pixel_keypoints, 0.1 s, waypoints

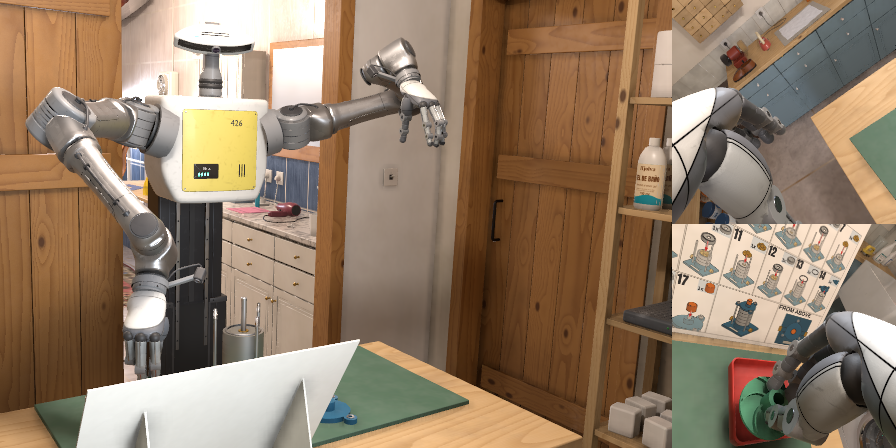R -325 269 1262, -5 98 17, 5 17 -98, 11, tips 16 36 134, 27 64 135, 6 63 135, -11 47 60. L 198 -209 1769, -4 99 16, -56 -16 81, 104, tips 9 10 133, 25 -112 135, 7 -113 135, -11 -113 131. Base. Camera 626, 4 -99 -16

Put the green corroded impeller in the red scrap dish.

R308650488310746483307753492t502520493i497489496m500493497r500500500 L582299500 B500500500
